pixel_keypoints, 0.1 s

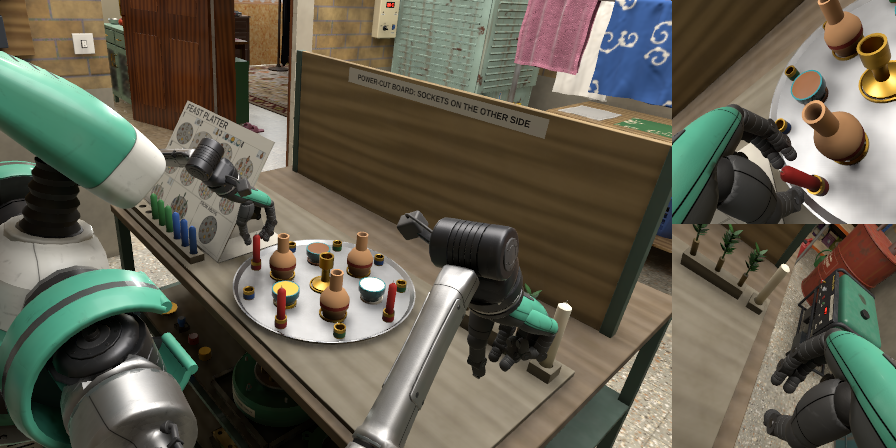R 190 170 614, -8 89 44, 83 -19 53, 23, tips 15 28 124, 24 66 125, 6 66 125, -10 40 66, -22 39 59. L -174 28 1086, -7 88 46, -73 27 -63, 25, tips 15 -27 124, 24 -67 125, 6 -67 126, -10 -41 61, -21 -40 55. Base. Camera 620, 7 -89 -45

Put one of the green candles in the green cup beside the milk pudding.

R675582500642712502663696498t500500500i500500500m500500500r500500500l500500500 L420421487409504486429494490t500501500i500500500m501499500r500500502l501500502 B500500500
